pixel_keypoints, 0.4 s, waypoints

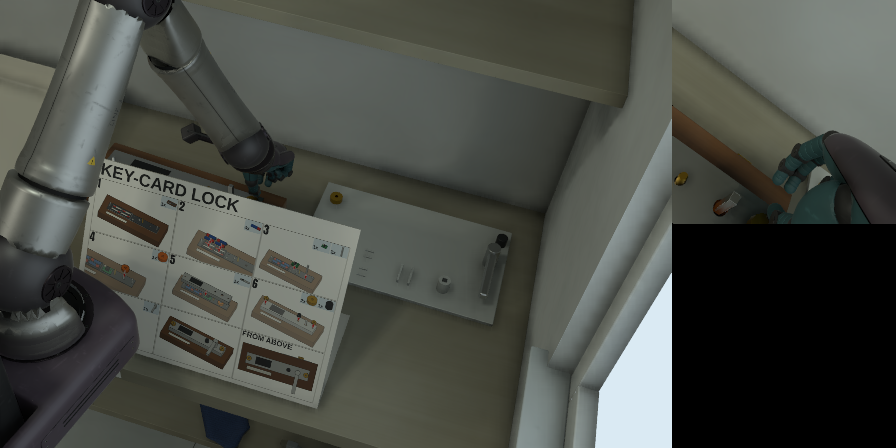R -137 -65 1470, -9 67 74, 30 -69 66, 18, tips 16 37 122, 23 70 125, 6 70 125, -10 40 66, -21 39 60. Base. Camera 1938, 9 -68 -73

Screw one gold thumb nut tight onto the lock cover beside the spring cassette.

R422378501426479490416429510t503453501i500500500m500500500r500500500l501500499 B500500500
